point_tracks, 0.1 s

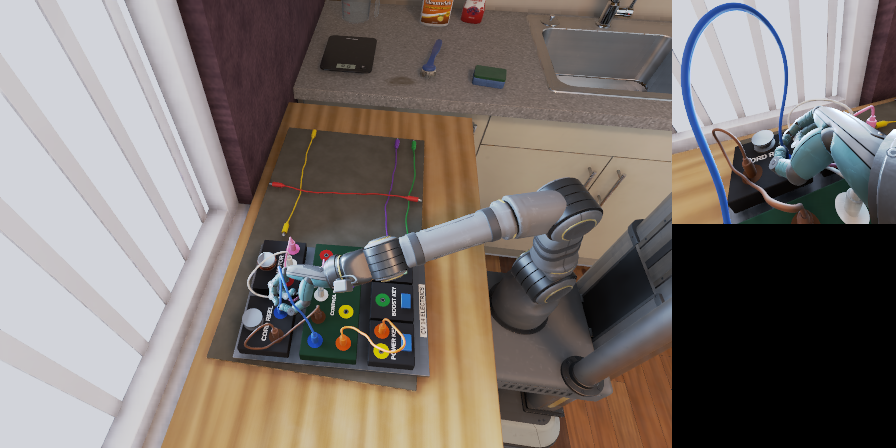R -105 151 711, -56 82 11, -73 -56 39, 0, tips 15 30 90, 16 45 91, 5 36 60. Base. Camera 1623, -1 -61 -79
0: (313.7, 252.9, 0.697)
1: (280.4, 310.6, 0.707)
2: (272.9, 303.5, 0.715)
3: (0.015, 0.030, 0.090)
4: (0.016, 0.045, 0.091)
5: (0.005, 0.036, 0.060)
base: (0.000, 0.000, 0.000)

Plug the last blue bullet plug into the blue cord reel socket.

0: (312.6, 255.0, 0.702)
1: (279.8, 312.3, 0.712)
2: (272.3, 305.2, 0.720)
3: (0.015, 0.031, 0.090)
4: (0.016, 0.044, 0.091)
